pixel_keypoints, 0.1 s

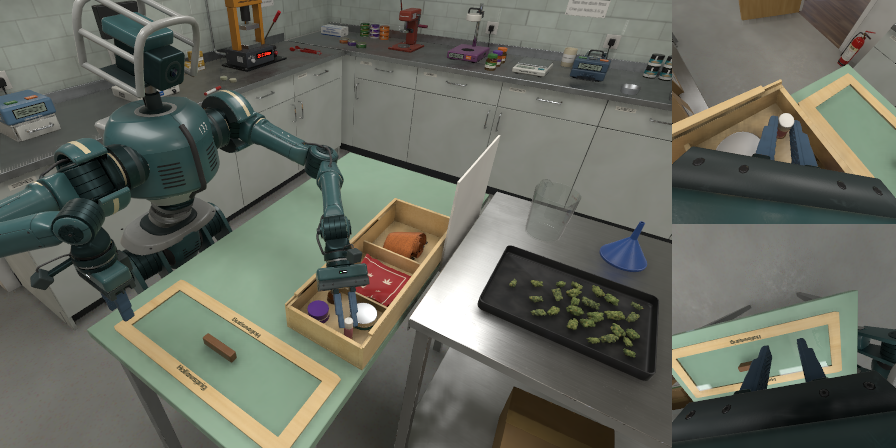R -419 164 775, 0 80 59, -82 -34 46, 36. L 26 213 871, 13 97 -21, -98 10 -15, 18. Base. Camera 763, 0 -81 -59

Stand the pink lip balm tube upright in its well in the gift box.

R263555500 L504569508503651509517648508
